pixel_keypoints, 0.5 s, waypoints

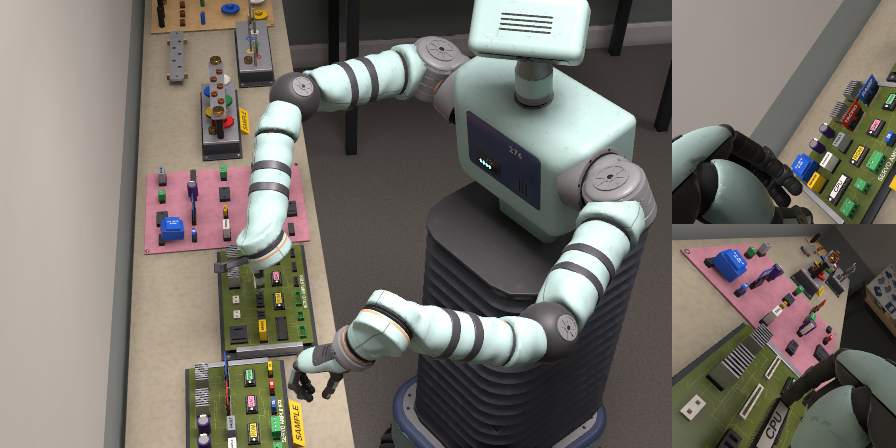R -141 95 1802, 0 73 68, -9 -68 73, 31, tips 13 9 105, 12 68 105, 5 38 53. L -26 245 1423, 0 74 67, 99 9 -10, 10, tips 13 -28 105, 18 -51 105, 4 -51 106. Base. Camera 2160, 0 -74 -67

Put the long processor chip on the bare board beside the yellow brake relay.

R442564477445645481443623475t501515498i502484498m500500500 L480666500490750500473747500i500500501m500500500 B500500500
